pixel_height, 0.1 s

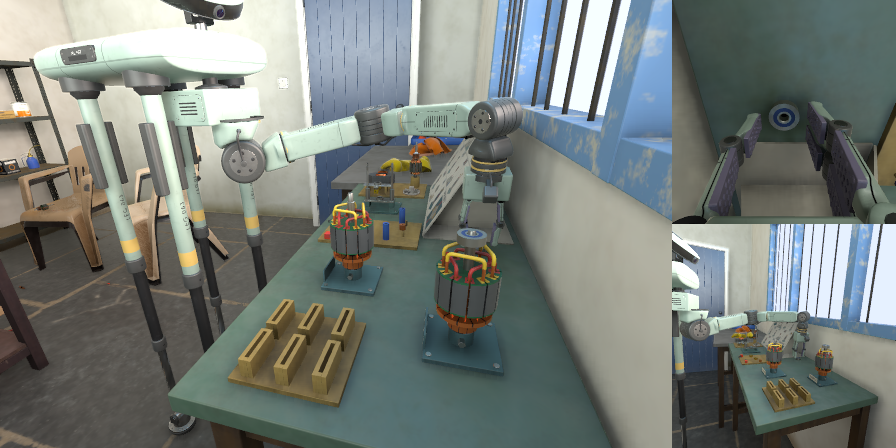R 294 305 666, 3 99 10, -96 0 29, 48. Base. Camera 341, -2 37 93, 100 5 0

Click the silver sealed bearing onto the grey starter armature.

R477240023 B500500500
